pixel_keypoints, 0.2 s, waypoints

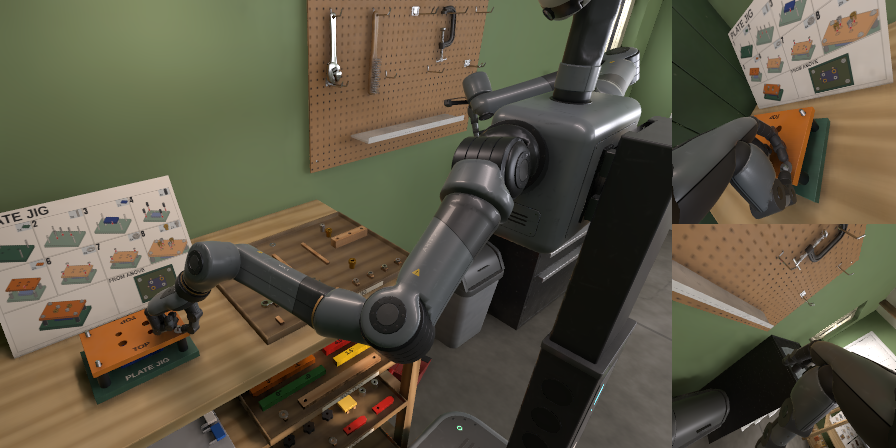R 480 -333 1409, 29 72 64, 28 -70 66, 96, tips 17 -13 122, 29 106 123, 6 107 125, -18 107 121. L -327 222 857, -2 88 47, 99 8 -10, 5, tips 18 -31 108, 25 -59 109, 6 -45 65, -13 -42 58. Base. Camera 687, 1 -87 -49

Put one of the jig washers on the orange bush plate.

R637304500638367500640339500t500500500i500500500m500500500r500500500 L332588500349659500335658501t500502500i500498500m500501501r500500500 B500500500
